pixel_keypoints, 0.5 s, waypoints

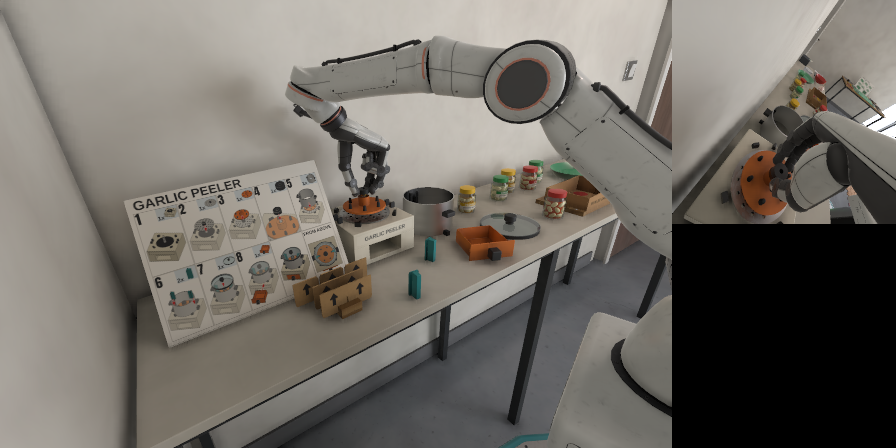R 71 -97 869, 8 90 42, 88 -26 39, 21, tips 22 45 176, 34 87 179, 8 88 178, -14 61 80, -31 59 73. Base. Camera 463, -8 -90 -42

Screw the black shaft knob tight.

R523375499521448483530438513t500493500i499508499m500507500r500499502l501497504 B500500500
